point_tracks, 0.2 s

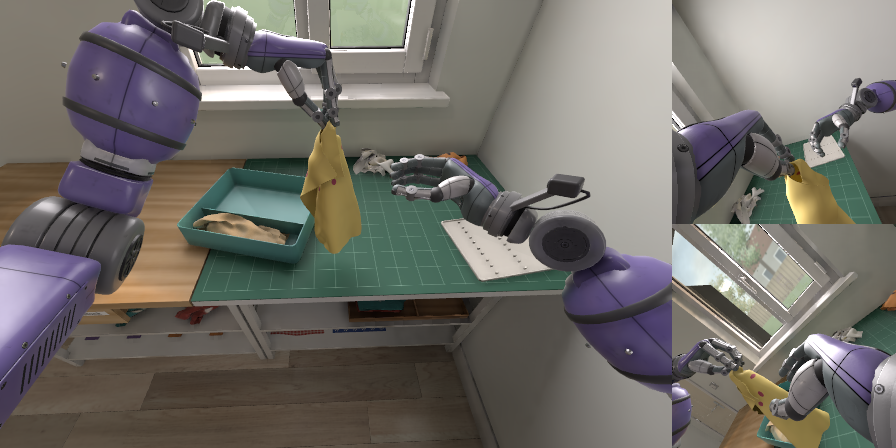R 102 -71 408, -99 -2 15, 12 -72 68, 36, tips 15 21 124, 21 73 125, 4 73 125, -13 72 122. L -11 -163 394, 41 66 63, -86 52 2, 0, tips 16 -38 126, 22 -51 126, 3 -46 125, -13 -47 122. Base. Head 2 45. Camera 515, 0 -71 -71
0: (479.8, 177.9, 0.389)
1: (399.9, 189.6, 0.388)
2: (398.1, 168.3, 0.427)
3: (0.015, 0.021, 0.124)
4: (0.021, 0.073, 0.125)
5: (0.004, 0.073, 0.125)
6: (-0.013, 0.072, 0.122)
10: (287.0, 28.5, 0.318)
11: (322.6, 120.6, 0.394)
12: (333.7, 113.8, 0.394)
13: (0.016, -0.038, 0.126)
14: (0.022, -0.051, 0.126)
15: (0.003, -0.046, 0.125)
16: (-0.013, -0.047, 0.122)
base: (0.000, 0.000, 0.000)
head: (0.036, 0.784)

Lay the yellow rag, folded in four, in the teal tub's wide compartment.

0: (478.3, 179.5, 0.392)
1: (399.3, 188.2, 0.387)
2: (397.4, 167.8, 0.426)
4: (0.021, 0.072, 0.125)
10: (289.5, 27.4, 0.320)
11: (324.2, 119.9, 0.394)
12: (335.5, 113.3, 0.393)
13: (0.020, -0.075, 0.107)
14: (0.018, -0.028, 0.115)
15: (0.005, -0.037, 0.119)
head: (0.034, 0.784)
